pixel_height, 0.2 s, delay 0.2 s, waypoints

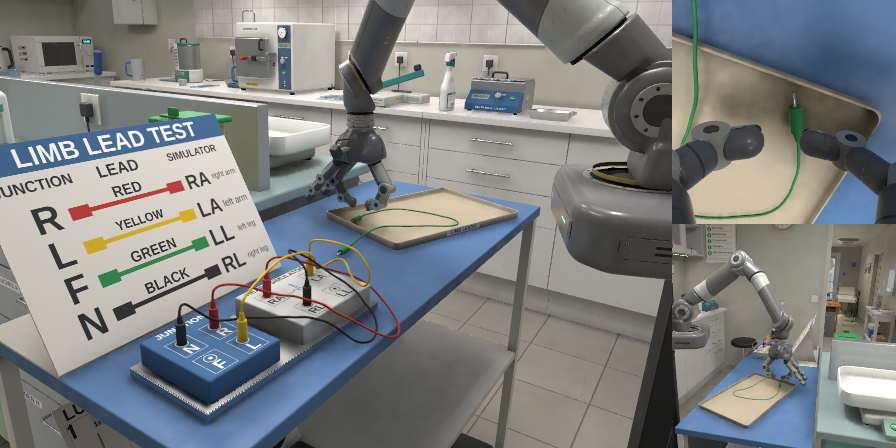R 58 367 1173, 2 100 -2, -78 3 62, 26, tips 0 -27 157, 30 123 158, 0 22 159, -30 124 157. Base. Camera 409, 0 33 94, 100 -1 0

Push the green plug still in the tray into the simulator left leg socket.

R356207038502487503495t500503500i500501500m500498500r500500499
